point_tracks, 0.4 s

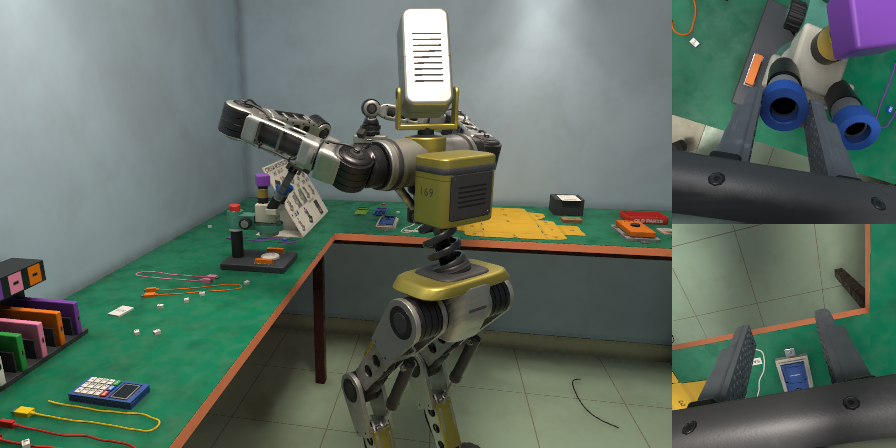R 118 -185 1710, 1 96 26, -98 -4 19, 48. L -158 -110 1495, -50 80 34, 7 -35 93, 34. Base. Camera 540, -1 -97 -26
0: (369.6, 133.9, 1.678)
1: (379.1, 169.4, 1.703)
2: (359.4, 169.0, 1.716)
10: (301.7, 152.9, 1.454)
11: (284.1, 184.1, 1.520)
12: (281.1, 189.1, 1.469)
base: (0.000, 0.000, 0.000)

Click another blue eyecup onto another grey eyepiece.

0: (369.5, 134.2, 1.678)
1: (379.1, 169.6, 1.703)
2: (359.4, 169.2, 1.716)
10: (301.1, 154.5, 1.455)
11: (282.8, 187.3, 1.504)
12: (281.7, 189.2, 1.485)
